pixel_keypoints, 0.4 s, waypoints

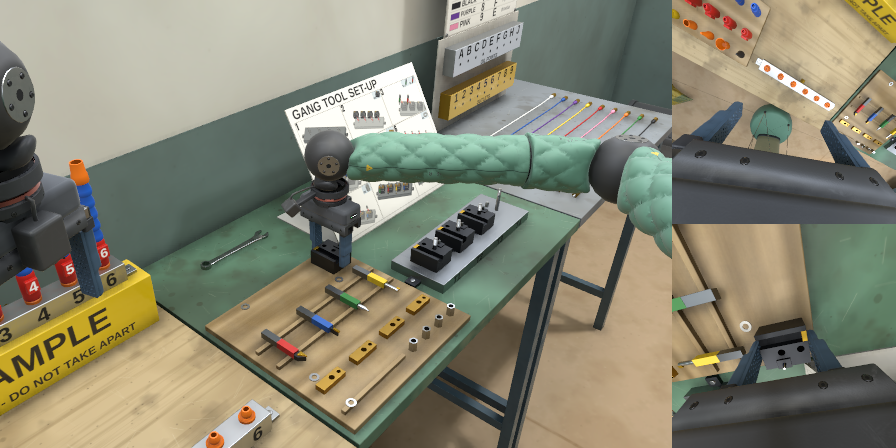R -11 57 1155, 0 85 53, -76 -34 56, 60. L -258 86 522, 0 85 53, 39 -49 78, 110. Camera 1559, 0 -85 -53

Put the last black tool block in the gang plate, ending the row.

R501420480515514483488494479 L166468500259583500146720500
